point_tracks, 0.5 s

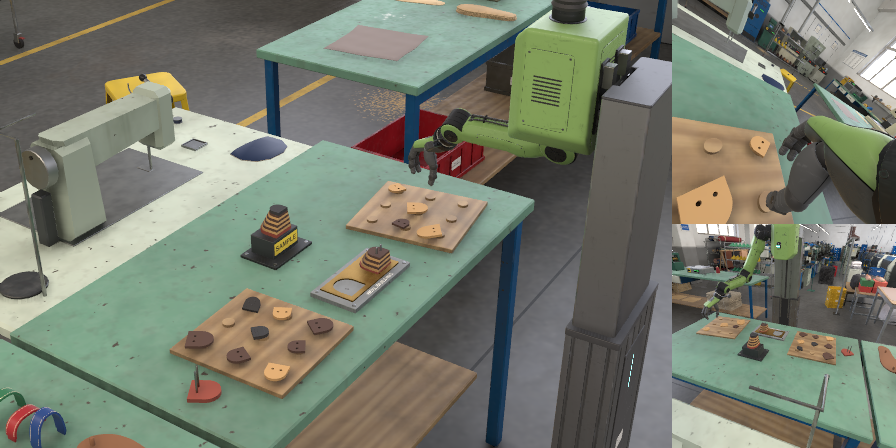R 232 -131 2654, -2 82 57, -50 -50 70, 53, tips 15 13 124, 24 81 125, 6 81 125, -10 40 66. Base. Camera 1283, -1 -87 -49
0: (425.7, 134.1, 2.585)
1: (430.4, 180.1, 2.628)
2: (414.8, 167.1, 2.680)
3: (0.015, 0.013, 0.124)
4: (0.024, 0.081, 0.125)
5: (0.006, 0.081, 0.125)
6: (-0.010, 0.040, 0.066)
base: (0.000, 0.000, 0.000)

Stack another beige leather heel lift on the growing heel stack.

0: (397.3, 135.0, 2.635)
1: (403.5, 180.8, 2.670)
2: (388.7, 169.6, 2.725)
3: (0.015, 0.012, 0.124)
5: (0.007, 0.081, 0.125)
6: (-0.010, 0.040, 0.065)
